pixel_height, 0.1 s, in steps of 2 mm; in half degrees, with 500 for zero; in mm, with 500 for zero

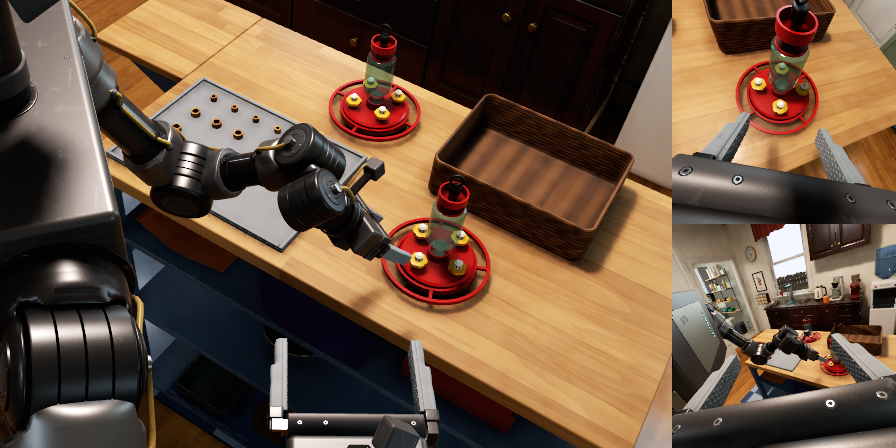R 56 608 389, -4 7 100, 100 1 3, 110. L 155 957 838, 62 71 32, 46 0 -89, 80. Camera 1985, 5 74 67, 100 -7 0

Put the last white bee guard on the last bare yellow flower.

R349357688500500500500 L382235516501500500500
